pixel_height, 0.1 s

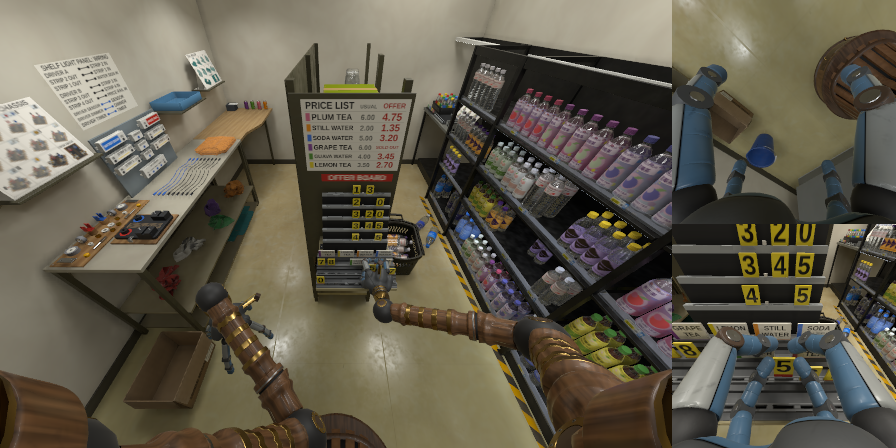R 174 858 640, 1 31 95, 71 67 -22, 34, tips 0 -25 175, 21 0 174, 5 29 177, -28 -5 177. L -356 874 325, 0 100 0, 100 0 0, 195, tips 0 110 179, 110 0 179, 0 -110 179, -110 0 179. Base. Head 0 43. Camera 973, 0 68 73, 100 0 0

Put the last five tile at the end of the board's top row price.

R373258148501500500484t500500500i499500500m495491496r508505496 L240335099500500500500 B500500500 E500500
